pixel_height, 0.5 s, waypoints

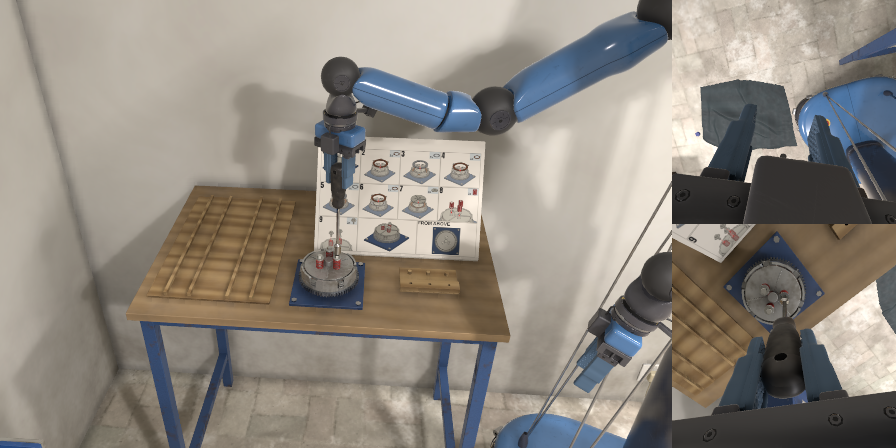R 13 622 1103, 0 100 0, 82 0 -57, 31. L 437 776 707, -34 94 -1, 42 16 89, 50. Base. Camera 920, 1 56 83, 100 -1 0

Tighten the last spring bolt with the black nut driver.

R336177298500373500491 L585372144 B500500500
